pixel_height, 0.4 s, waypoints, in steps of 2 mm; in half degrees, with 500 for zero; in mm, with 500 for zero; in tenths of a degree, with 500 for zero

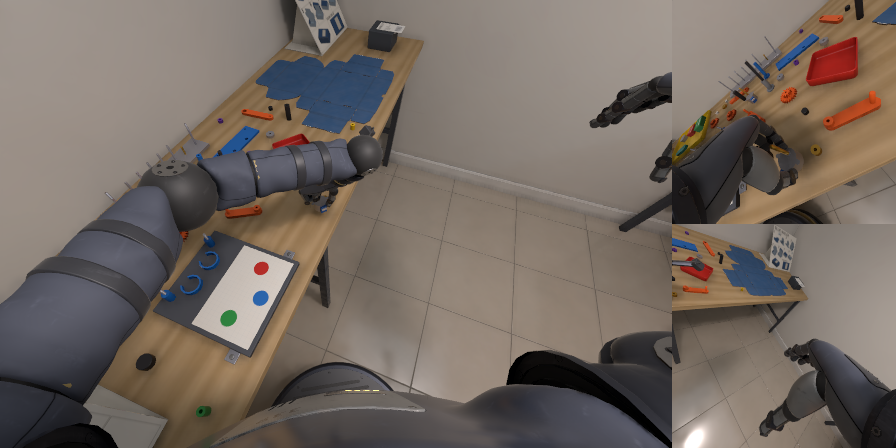R 429 266 320, 0 100 0, -14 0 99, 96, tips 15 -12 123, 21 106 124, 4 106 125, -13 107 122, -28 104 102. L -42 546 442, 0 100 0, 94 0 -35, 17, tips 15 -24 124, 15 -68 125, 6 -43 65, -10 -41 57, -21 -41 52. Base. Camera 1395, 0 83 56, 100 0 0

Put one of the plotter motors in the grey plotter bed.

R628144564t500500500 L316171475500500500485t502486497i502513496m500499498r499498499l500499499 B500500500
